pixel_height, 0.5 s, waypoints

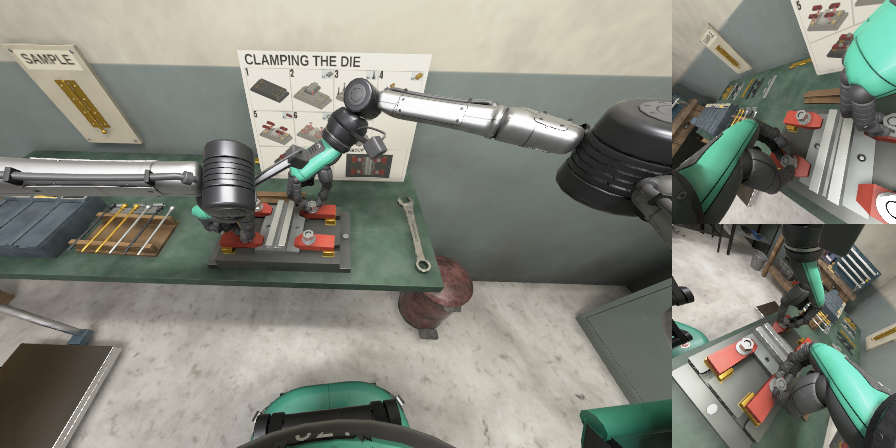R -47 346 352, 0 100 -1, -96 0 -28, 12, tips 17 34 124, 24 62 125, 6 61 124, -10 40 64, -21 39 58. L -173 345 270, 0 100 -1, 71 0 -71, 13, tips 15 -34 123, 23 -62 124, 6 -62 125, -10 -40 64, -21 -39 58. Base. Camera 428, 1 76 65, 100 -1 0

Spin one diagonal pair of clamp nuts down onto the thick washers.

R311202084501595499488t500518493i499491497m500492497r500501494l500501495 L244231083501597500487t503476491i498513496m499512495r500500494l501499495 B500500500
